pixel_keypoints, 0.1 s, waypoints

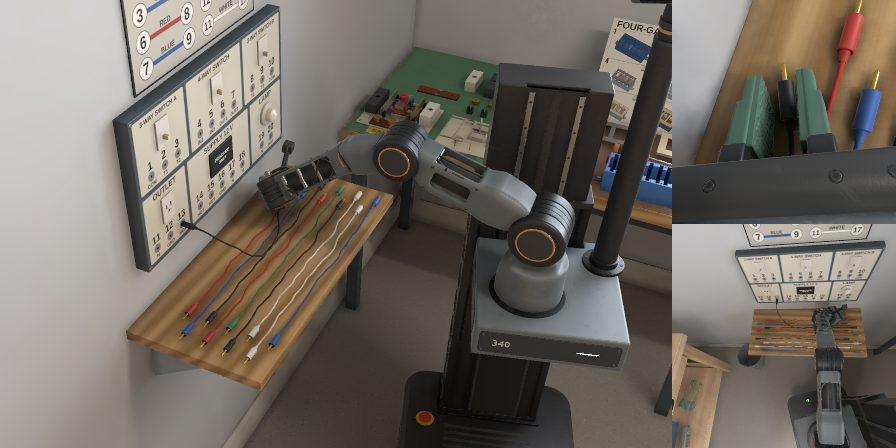R -133 -93 2047, 1 -10 100, 100 4 0, 20. Base. Camera 1213, 3 -79 -62

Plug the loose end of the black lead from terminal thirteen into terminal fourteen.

R442447501442443501449444501 B500500500
